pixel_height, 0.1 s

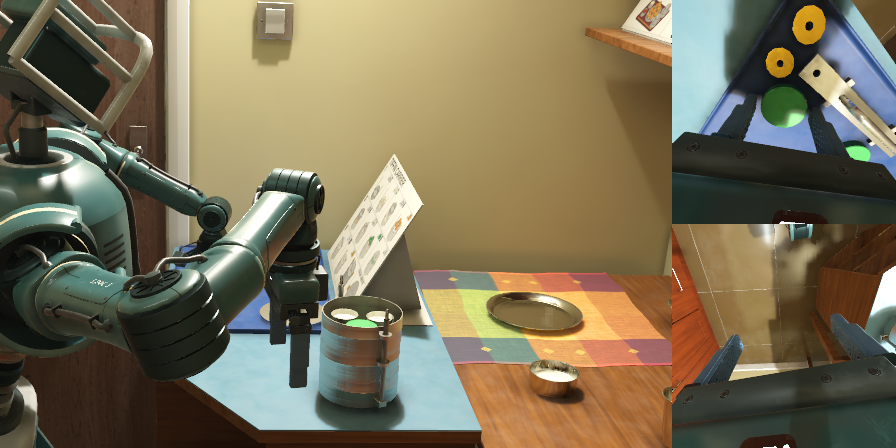R -35 522 1074, 0 100 1, -26 -1 97, 110. L -214 775 1784, 0 100 0, -52 0 85, 65. Base. Camera 797, 1 31 95, 100 -5 0

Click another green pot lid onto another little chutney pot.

R287354275 L212312017500500500500 B500500500
